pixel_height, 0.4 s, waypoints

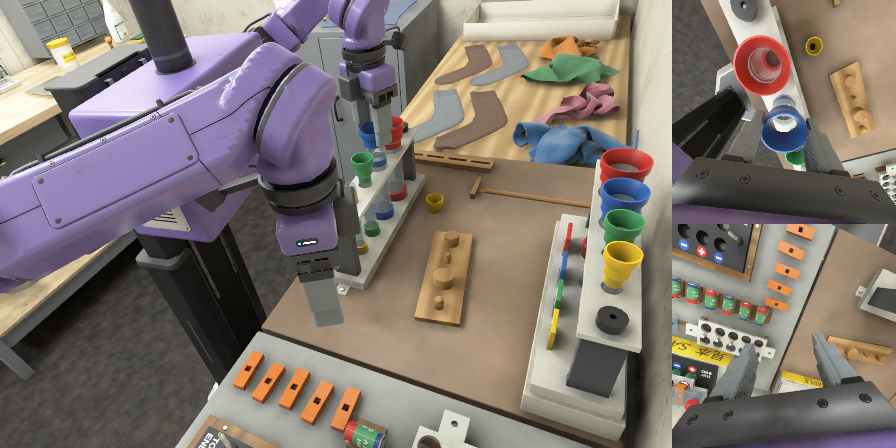R -67 348 324, 0 100 0, -6 0 100, 67. L 6 379 707, 0 100 -1, 55 -1 -84, 48. Base. Camera 583, -10 63 77, 99 16 0

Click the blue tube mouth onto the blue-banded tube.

R326285235500500500500 L374133201502500500486 B500500500
